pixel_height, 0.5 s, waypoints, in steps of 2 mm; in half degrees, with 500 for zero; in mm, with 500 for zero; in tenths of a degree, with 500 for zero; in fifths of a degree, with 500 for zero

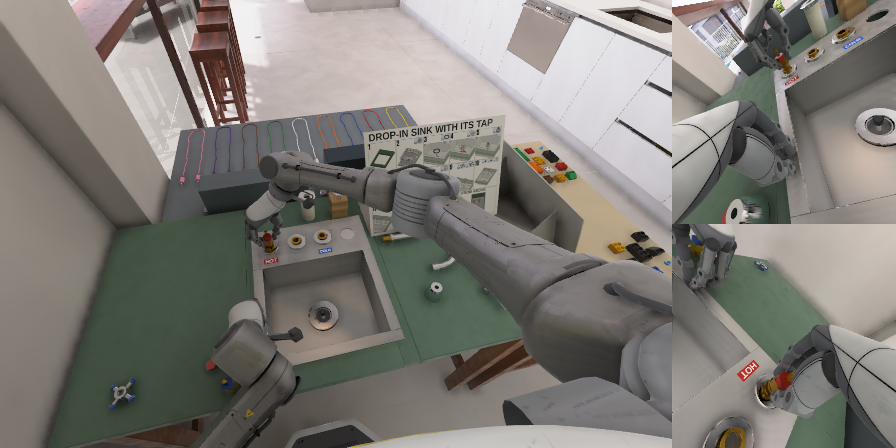R -193 663 500, -3 100 0, -89 -3 -46, 17, tips 16 32 134, 26 65 135, 7 65 135, -11 47 60. L -176 690 251, 0 100 0, 42 0 -91, 5, tips 17 -40 134, 25 -61 135, 6 -61 135, -11 -43 72. Base. Head -12 50. Camera 1560, 0 77 64, 100 0 0

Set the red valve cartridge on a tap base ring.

R266239445500500500484t500515496i498491497m499493497r500500500 L260331433500500500501t500500500i500500501m500500500r500500500 B500500500 E499499
